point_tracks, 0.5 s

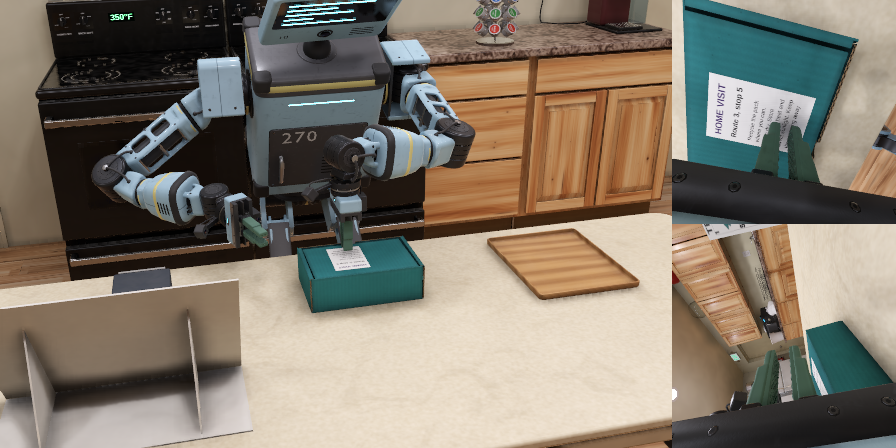R -163 29 1641, 58 39 -71, 0 88 48, 14. L 24 43 1681, 3 93 38, -21 -36 91, 11. Base. Camera 1559, -3 -91 -40
0: (233.5, 215.4, 1.726)
1: (259.9, 229.7, 1.633)
2: (260.6, 243.3, 1.649)
10: (344.2, 191.7, 1.636)
11: (344.3, 239.7, 1.695)
12: (347.3, 245.0, 1.667)
base: (0.000, 0.000, 0.000)

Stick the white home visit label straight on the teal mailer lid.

0: (233.5, 215.4, 1.726)
1: (259.9, 229.7, 1.632)
2: (260.6, 243.3, 1.649)
10: (343.9, 197.5, 1.644)
11: (344.1, 245.0, 1.704)
12: (347.1, 250.4, 1.676)
